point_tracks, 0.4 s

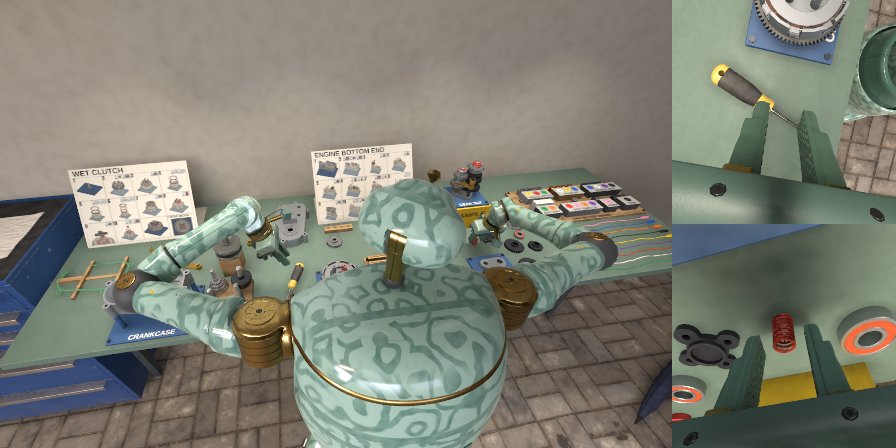R 542 56 1183, -3 47 88, -99 11 -9, 34. L -154 102 929, 41 64 66, 15 66 -74, 25. Base. Camera 865, -1 -75 -67
0: (490.2, 222.6, 1.077)
1: (482.1, 236.6, 1.185)
2: (468.9, 238.3, 1.180)
10: (261.9, 232.3, 0.850)
11: (284.5, 262.2, 0.913)
12: (284.1, 251.2, 0.946)
base: (0.000, 0.000, 0.000)

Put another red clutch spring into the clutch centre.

0: (490.4, 222.1, 1.076)
1: (478.1, 236.7, 1.182)
2: (473.2, 237.3, 1.180)
10: (262.0, 232.3, 0.850)
11: (284.6, 262.2, 0.913)
12: (284.1, 251.3, 0.946)
